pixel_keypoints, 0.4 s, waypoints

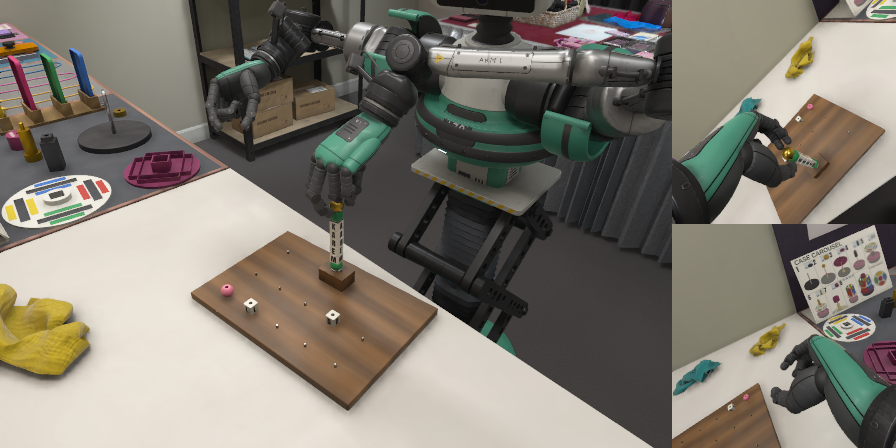R -181 -175 850, 5 94 -35, -100 3 -7, 18, tips 15 24 124, 15 70 125, 7 43 75, -10 40 66, -21 39 60. L 2 -33 730, -1 82 57, 83 -31 46, 27, tips 15 -26 124, 24 -68 125, 6 -68 125, -10 -40 65, -21 -39 59. Camera 557, 0 -82 -57

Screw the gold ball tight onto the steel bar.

R397264500407348500383349500t500500500i500500500m500500500r500500500l501500500 L501354500502452514497480486t500500500i500501500m500501500r500499501l500499500
